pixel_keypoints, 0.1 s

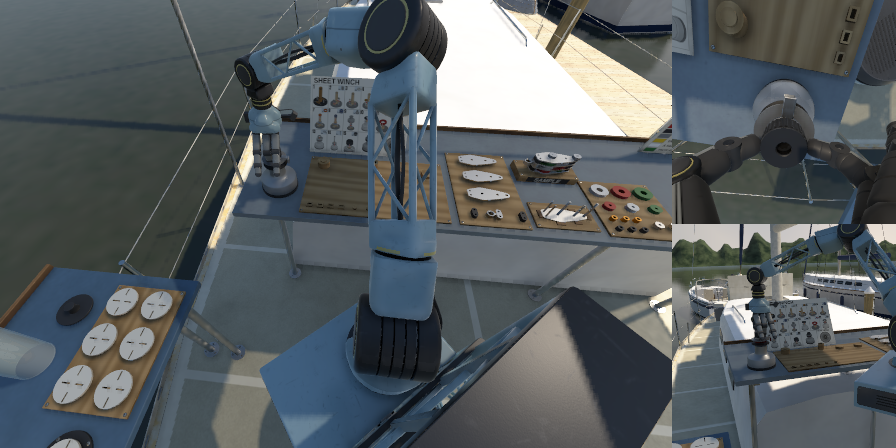R -225 -257 972, -1 61 79, 2 79 -61, 52, tips 0 -39 160, 30 124 157, 0 36 162, -30 125 157. Base. Camera 771, 0 -61 -79

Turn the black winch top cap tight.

R430347501438385496434400506t500502504i500497503m500494501r500498502 B500500500
